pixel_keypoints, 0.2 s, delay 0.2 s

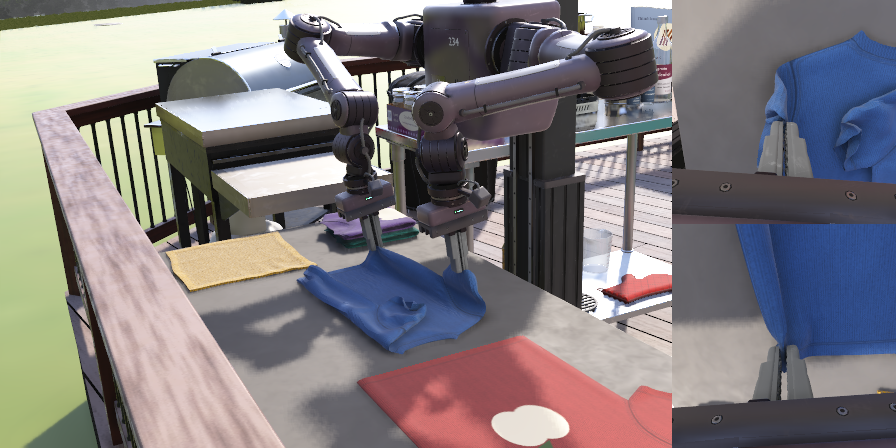R 80 40 1594, 22 91 35, -89 33 -30, 5. L 216 70 1353, 18 92 34, -90 30 -32, 2. Base. Camera 1375, -7 -95 -30

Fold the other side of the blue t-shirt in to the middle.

R515451495538524497525533497 L589465487599562490606556488
